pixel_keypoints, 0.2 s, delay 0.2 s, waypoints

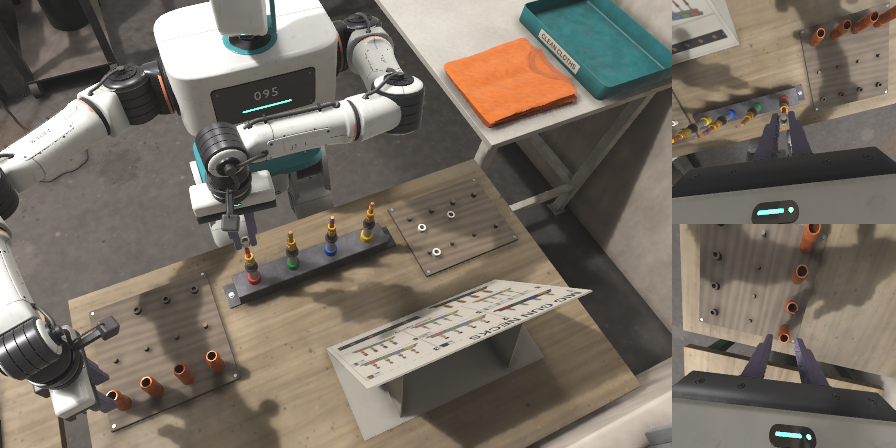R -407 295 841, -3 52 85, 49 75 -44, 42. L -171 29 897, -4 52 85, -96 23 -18, 17. Base. Camera 991, 3 -52 -85

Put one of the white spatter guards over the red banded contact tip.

R240724500 L400475511404528511414524508 B500500500
